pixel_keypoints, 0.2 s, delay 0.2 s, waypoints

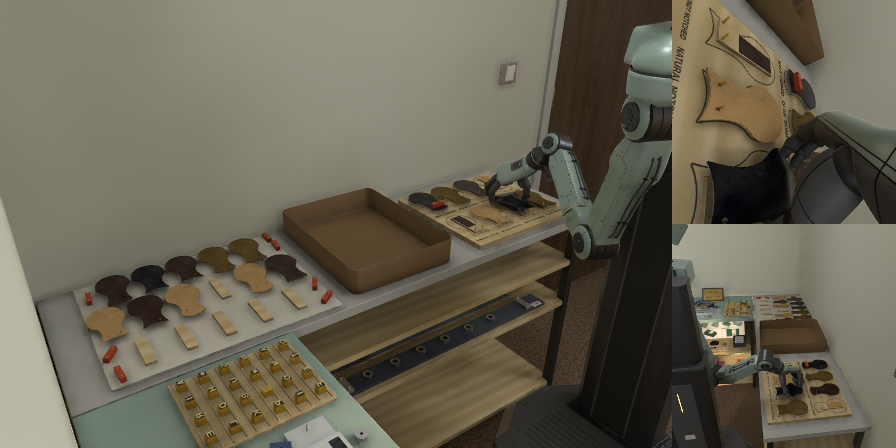R 581 -91 1968, 14 60 79, -98 -4 20, 84, tips 19 4 149, 31 108 150, 8 107 150, -13 48 78. Base. Camera 879, -2 -89 -45

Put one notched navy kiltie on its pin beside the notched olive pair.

R673425501684461502655460500t500502500i500498500m500499500r500500500 B500500500
